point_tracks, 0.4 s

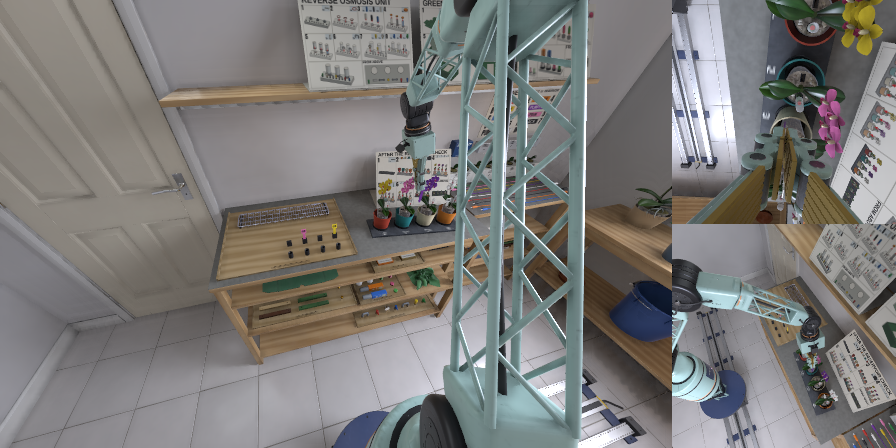R 363 -167 970, 28 72 64, -12 -64 76, 1. Camera 744, 0 -76 -65
0: (417.7, 159.7, 0.893)
1: (419.8, 185.8, 0.962)
2: (417.8, 183.3, 0.978)

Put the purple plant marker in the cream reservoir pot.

0: (423.9, 165.6, 0.933)
1: (425.6, 189.9, 1.003)
2: (423.7, 187.6, 1.018)
